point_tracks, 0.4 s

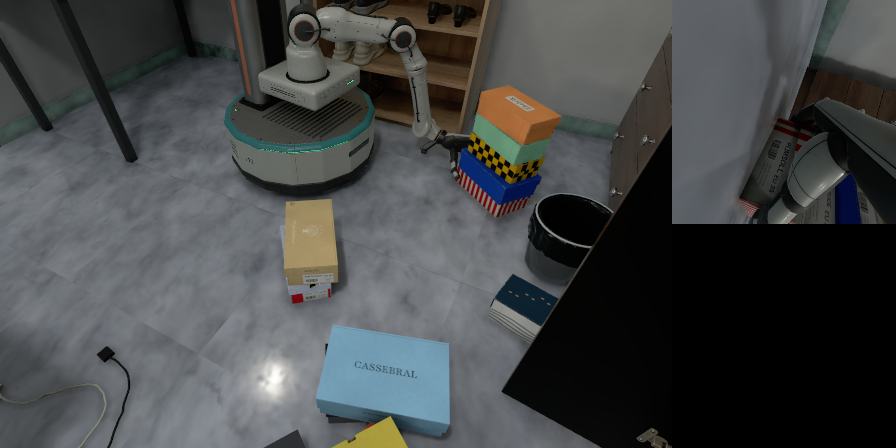R 594 -225 1683, 34 87 -36, 93 -26 25, 136, tips 24 -21 171, 29 155 173, 6 154 175, -19 155 170, -40 144 147. Base. Camera 1060, -2 -72 -70
0: (461.4, 147.7, 1.726)
1: (458.4, 174.4, 1.664)
2: (489.3, 166.2, 1.702)
3: (0.024, -0.021, 0.171)
4: (0.029, 0.155, 0.173)
5: (0.006, 0.154, 0.175)
6: (-0.019, 0.155, 0.170)
7: (-0.040, 0.144, 0.147)
base: (0.000, 0.000, 0.000)

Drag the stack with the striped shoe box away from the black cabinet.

0: (464.5, 149.1, 1.717)
1: (467.9, 176.5, 1.652)
2: (494.1, 164.4, 1.708)
3: (0.020, -0.003, 0.174)
4: (0.030, 0.139, 0.178)
5: (0.005, 0.141, 0.177)
6: (-0.016, 0.142, 0.174)
7: (-0.041, 0.148, 0.145)
